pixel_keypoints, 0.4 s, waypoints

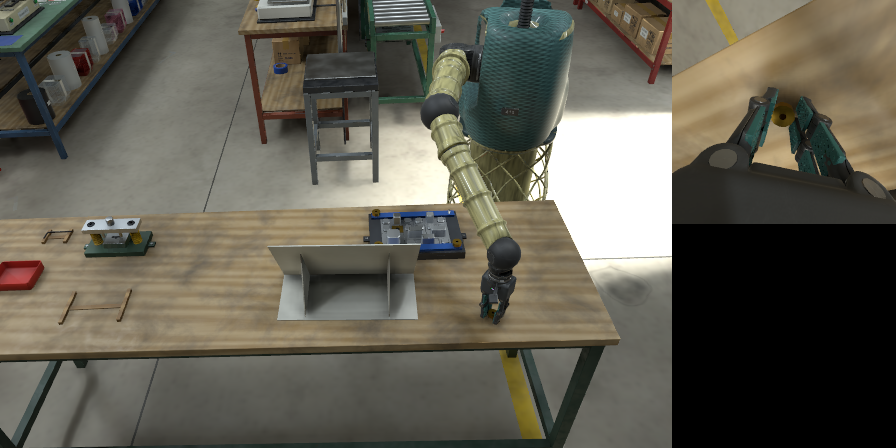R 458 256 1609, 5 77 63, -76 -38 53, 27. Base. Camera 1276, -5 -77 -64

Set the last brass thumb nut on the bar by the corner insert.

R661580492658626497652621489 B500500500
